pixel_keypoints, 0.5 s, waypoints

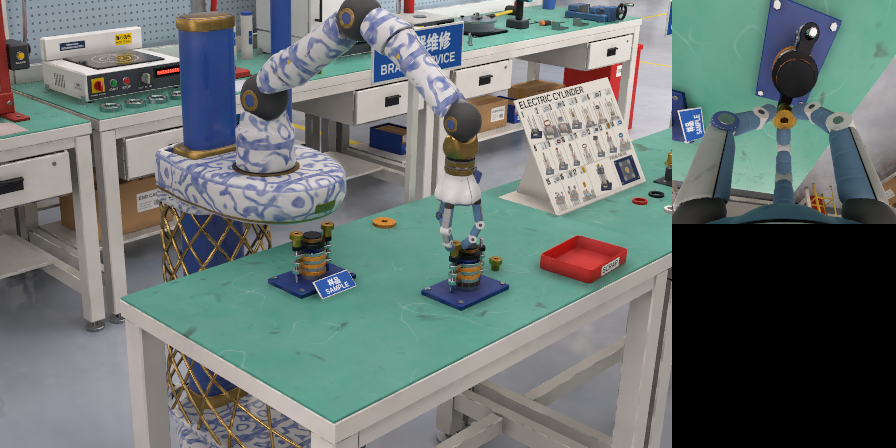R 241 36 1967, -2 94 35, 49 32 -81, 21, tips 0 -18 146, 16 10 147, -17 9 147. Base. Camera 848, 1 -94 -35

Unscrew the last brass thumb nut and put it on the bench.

R620441500610524491623524509t500514493i481487489m520490489 B500500500
